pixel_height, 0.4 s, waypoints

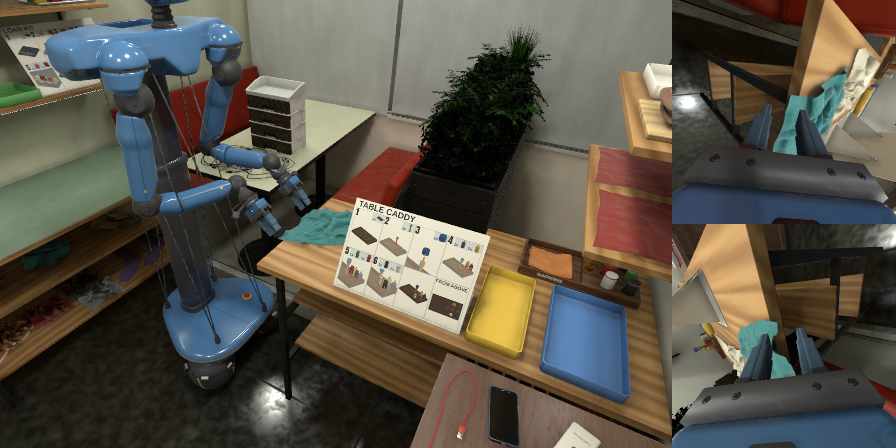R -222 893 1268, 63 69 -35, -60 72 33, 36. L -115 894 1461, 63 70 -35, 61 -72 -34, 36. Base. Camera 915, 1 56 83, 100 -2 0

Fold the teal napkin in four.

R277234001487500477500 L307208001487500476500 B500500500
